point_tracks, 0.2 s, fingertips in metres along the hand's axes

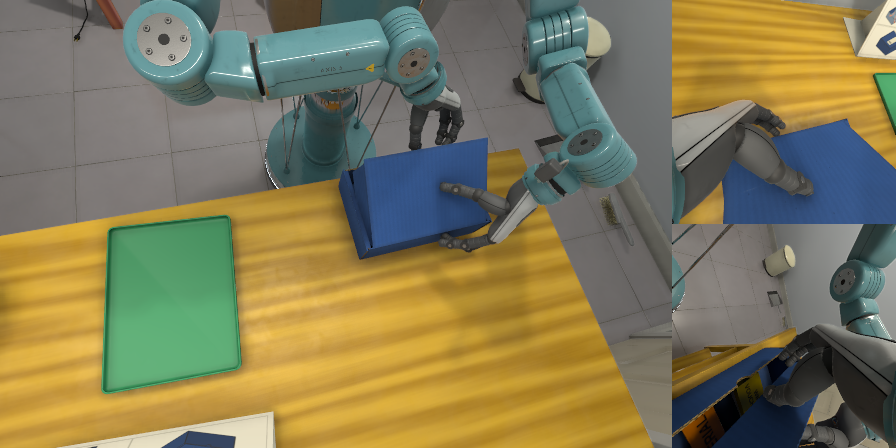R 171 -144 614, 3 70 71, 81 -43 39, 47, tips 16 18 124, 21 80 125, 4 80 125. L 196 -14 588, -83 -12 54, -11 -92 -38, 86, tips 16 5 125, 21 -98 125, 3 -94 126. Base. Camera 1449, 12 -32 -94
0: (440.7, 79.0, 0.529)
1: (415.0, 151.2, 0.601)
2: (440.7, 138.7, 0.627)
3 thumb: (0.016, 0.018, 0.124)
4 index: (0.021, 0.080, 0.125)
5 middle: (0.004, 0.080, 0.125)
10: (523.9, 223.3, 0.523)
11: (446.8, 185.8, 0.568)
12: (446.0, 241.8, 0.608)
13 thumb: (0.016, 0.005, 0.125)
14 index: (0.021, -0.098, 0.125)
15 middle: (0.003, -0.094, 0.126)
base: (0.000, 0.000, 0.000)

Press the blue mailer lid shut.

0: (439.2, 80.4, 0.531)
1: (413.3, 152.5, 0.603)
2: (440.6, 139.0, 0.631)
3 thumb: (0.013, 0.013, 0.124)
4 index: (0.021, 0.081, 0.125)
10: (523.1, 220.0, 0.523)
11: (445.4, 184.8, 0.571)
12: (445.9, 240.3, 0.608)
13 thumb: (0.015, 0.005, 0.124)
14 index: (0.021, -0.099, 0.126)
15 middle: (0.004, -0.092, 0.126)
